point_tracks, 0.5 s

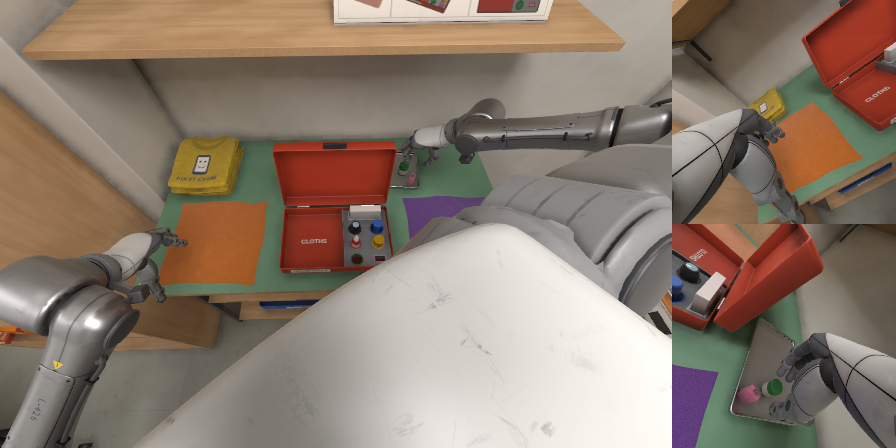R 259 -200 818, 8 33 94, -93 -33 19, 38, tips 14 24 135, 25 78 135, 7 78 136, -11 44 71. L -349 94 549, 0 51 86, 7 86 -51, 104, tips 9 10 133, 25 -112 135, 6 -113 135, -11 -113 131. Base. Head -40 60. Camera 712, 0 -50 -86
0: (426.2, 135.6, 0.705)
1: (425.7, 162.6, 0.813)
2: (407.6, 157.4, 0.824)
3: (0.014, 0.024, 0.135)
4: (0.025, 0.078, 0.135)
5: (0.007, 0.078, 0.136)
6: (-0.011, 0.044, 0.071)
10: (132.2, 242.5, 0.445)
11: (162.7, 296.6, 0.517)
12: (177.6, 241.3, 0.580)
13: (0.009, 0.010, 0.133)
14: (0.025, -0.112, 0.135)
15: (0.006, -0.113, 0.135)
16: (-0.011, -0.113, 0.131)
base: (0.000, 0.000, 0.000)
head: (-0.695, 1.040)

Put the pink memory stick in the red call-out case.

0: (425.2, 140.9, 0.713)
1: (424.5, 166.8, 0.821)
2: (406.5, 161.9, 0.831)
3: (0.014, 0.023, 0.135)
4: (0.025, 0.078, 0.136)
10: (132.2, 242.2, 0.446)
11: (162.7, 296.4, 0.518)
12: (177.6, 241.1, 0.580)
